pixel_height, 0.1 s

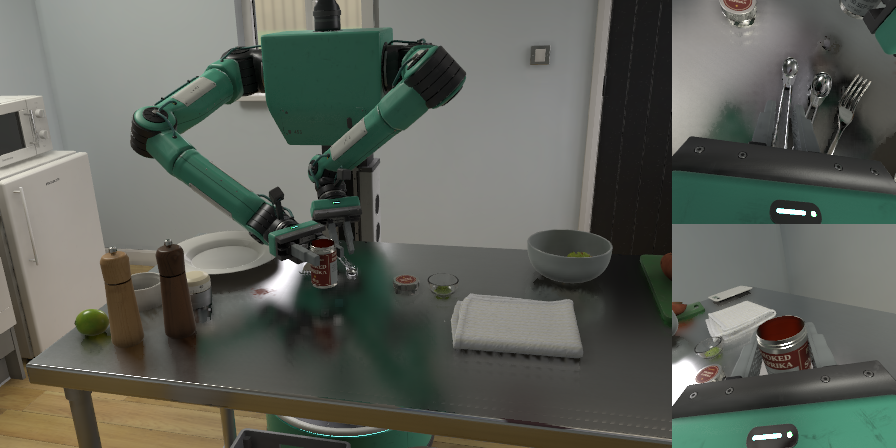R -39 450 1104, 62 5 -79, -79 1 -62, 48. L -5 518 1305, 16 70 -69, -97 0 -23, 20. Camera 549, -1 33 94, 100 4 0

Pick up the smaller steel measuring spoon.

R325254099500500500491 L343250026500500500500
